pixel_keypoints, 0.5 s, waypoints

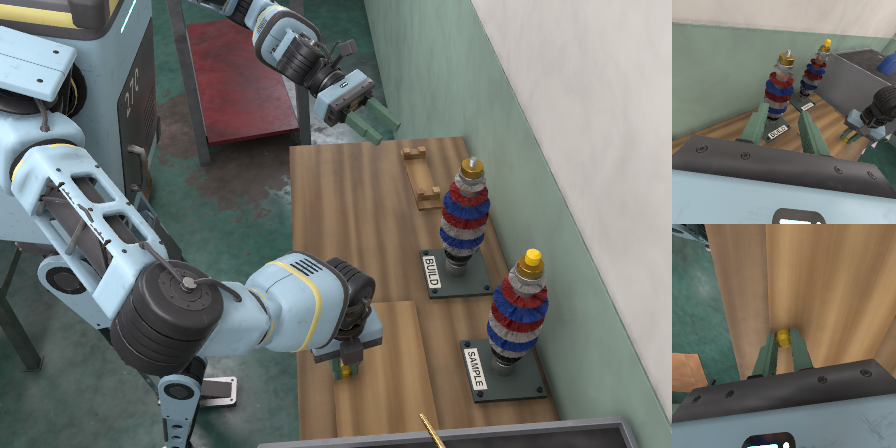R 15 240 1105, 2 71 70, 95 -24 22, 19. L 86 -165 1179, 72 65 -23, -65 53 -54, 43. Base. Camera 971, -2 -71 -70

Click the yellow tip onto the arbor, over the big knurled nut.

R513617478508689481519684478 L498299500
